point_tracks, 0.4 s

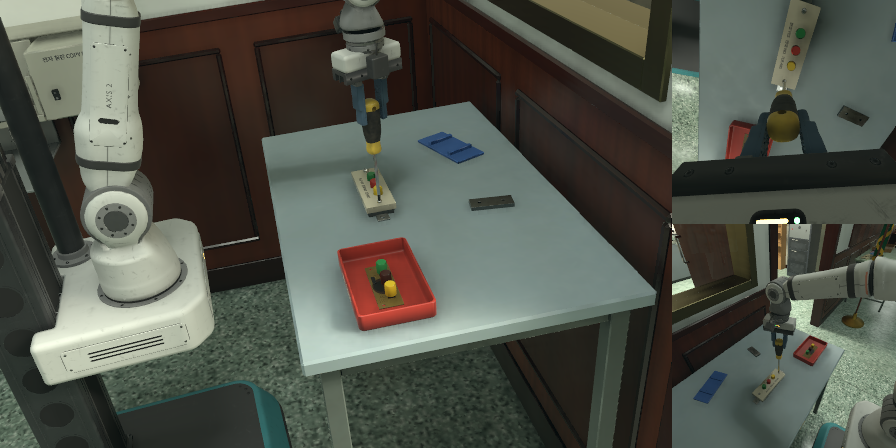R 63 -192 1181, 12 85 51, 86 -34 37, 31. Base. Camera 1414, -12 -85 -51
0: (364.3, 46.1, 1.120)
1: (358.5, 117.6, 1.171)
2: (382.9, 109.4, 1.191)
base: (0.000, 0.000, 0.000)

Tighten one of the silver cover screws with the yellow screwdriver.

0: (362.2, 47.6, 1.121)
1: (358.4, 114.1, 1.191)
2: (380.3, 115.3, 1.174)
